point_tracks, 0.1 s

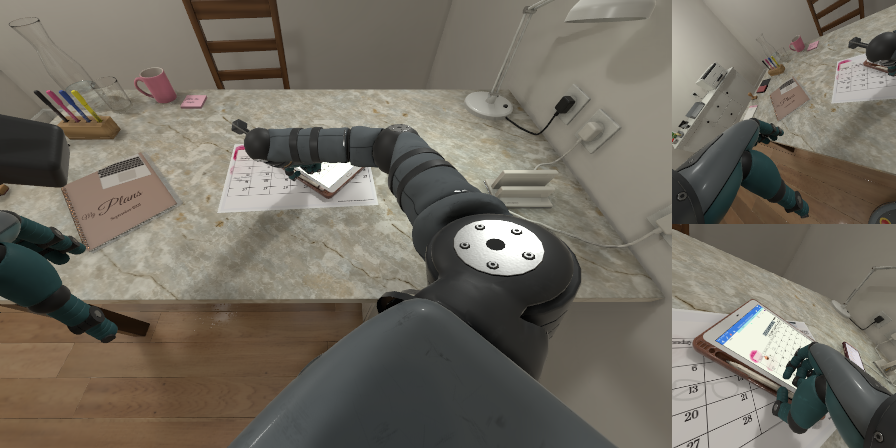R -94 -142 681, -3 46 89, 64 -67 37, 4, tips 18 33 106, 18 61 108, 6 44 75, -10 40 66, -21 39 60. L -255 63 243, 0 55 83, 71 59 -39, 96, tips 15 12 123, 21 -106 124, 4 -106 125, -13 -107 122, -28 -104 102. Camera 521, 0 -55 -84
0: (296.9, 140.4, 0.574)
1: (298.7, 175.4, 0.676)
2: (304.7, 170.2, 0.685)
3: (0.018, 0.033, 0.106)
4: (0.018, 0.061, 0.108)
5: (0.006, 0.044, 0.075)
6: (-0.010, 0.040, 0.066)
7: (-0.021, 0.039, 0.060)
10: (-95.5, 216.8, 0.143)
11: (101.1, 328.9, 0.220)
12: (65.7, 249.0, 0.265)
13: (0.015, 0.012, 0.123)
14: (0.021, -0.106, 0.124)
15: (0.004, -0.106, 0.125)
16: (-0.013, -0.107, 0.122)
17: (-0.028, -0.104, 0.102)

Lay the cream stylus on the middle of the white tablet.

0: (298.1, 144.2, 0.583)
1: (299.8, 178.3, 0.685)
2: (305.7, 173.1, 0.694)
4: (0.018, 0.062, 0.108)
6: (-0.010, 0.040, 0.067)
10: (-95.5, 216.5, 0.143)
11: (101.2, 328.5, 0.221)
12: (65.7, 248.7, 0.265)
